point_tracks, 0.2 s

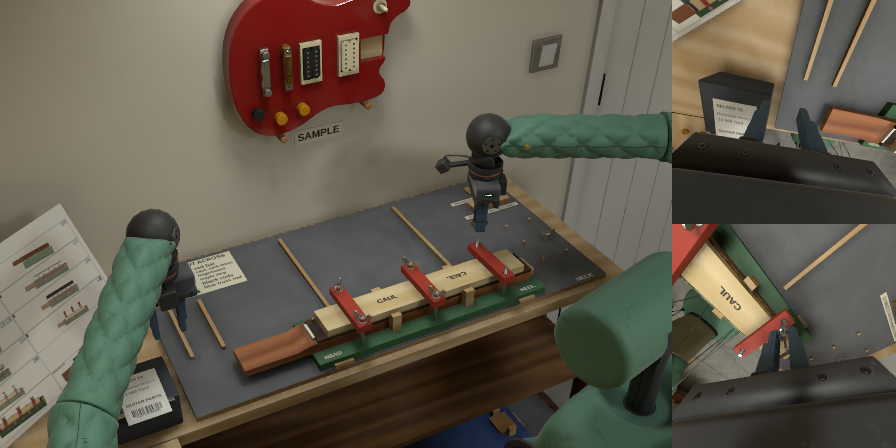R 301 -1 1743, 1 82 57, -3 -57 82, 13. L -304 189 1511, 1 82 57, 90 -26 35, 38. Base. Camera 1150, -1 -82 -57
0: (483.4, 173.4, 1.674)
1: (479.6, 226.8, 1.729)
2: (476.9, 217.8, 1.756)
10: (159.2, 275.1, 1.442)
11: (183.4, 321.9, 1.521)
12: (152.5, 331.4, 1.501)
base: (0.000, 0.000, 0.000)

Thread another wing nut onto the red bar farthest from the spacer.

0: (483.3, 175.8, 1.677)
1: (479.0, 227.2, 1.737)
2: (477.3, 221.8, 1.753)
10: (159.3, 275.0, 1.442)
11: (183.5, 321.9, 1.521)
12: (152.6, 331.4, 1.501)
